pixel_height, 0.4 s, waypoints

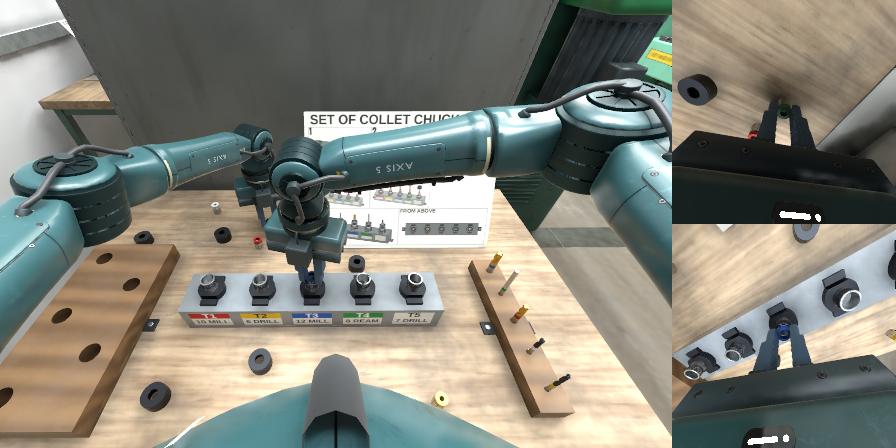R -42 396 287, 1 100 0, 97 -1 -25, 17. L -164 476 507, -1 100 0, 96 1 27, 18. Base. Head 0 44. Camera 507, 0 69 72, 100 0 0

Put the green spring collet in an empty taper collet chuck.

R310274109500500500513 L268219030500500500491 B500500500
